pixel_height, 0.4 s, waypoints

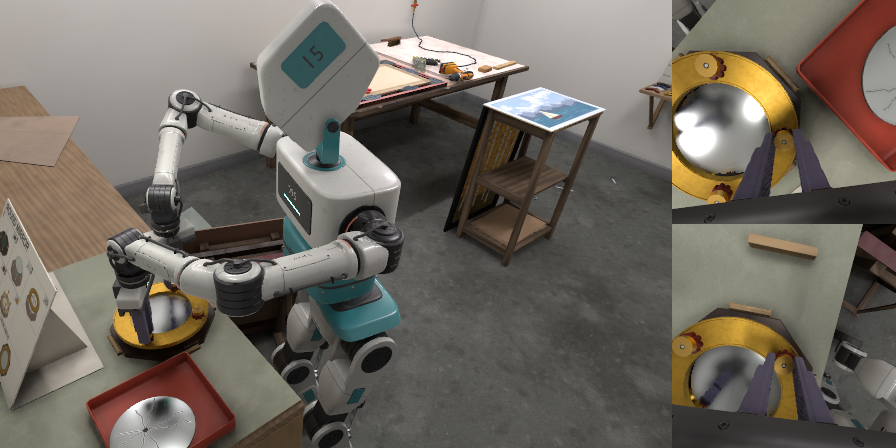R -372 890 985, 0 100 0, 73 0 68, 25. L -387 891 798, 0 100 0, 9 0 -100, 26. Base. Camera 969, 4 56 82, 100 -7 0

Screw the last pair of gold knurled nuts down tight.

R173279080500546500475 L145332079500545500474 B500500500
